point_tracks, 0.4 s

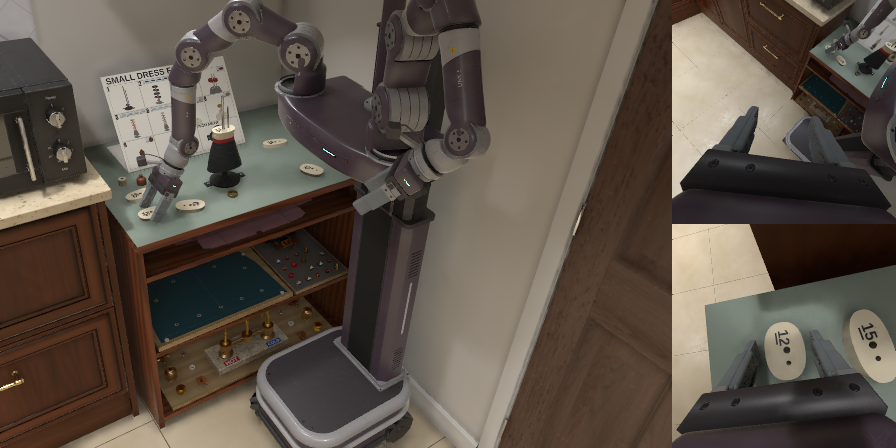R -531 -38 1828, -48 85 21, -59 -49 64, 71. L 61 -54 1208, -73 40 56, 32 -52 79, 69. Base. Camera 1884, 7 -81 -58
0: (167.6, 173.4, 1.803)
1: (156.3, 217.4, 1.799)
2: (143.5, 202.2, 1.857)
10: (417.6, 166.1, 1.141)
11: (373.3, 183.4, 1.243)
12: (360.2, 206.4, 1.172)
base: (0.000, 0.000, 0.000)

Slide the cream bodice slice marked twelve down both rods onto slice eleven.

0: (167.7, 173.6, 1.803)
1: (153.7, 214.1, 1.813)
2: (146.6, 205.6, 1.845)
10: (418.1, 166.2, 1.141)
11: (373.7, 183.5, 1.243)
12: (360.6, 206.5, 1.173)
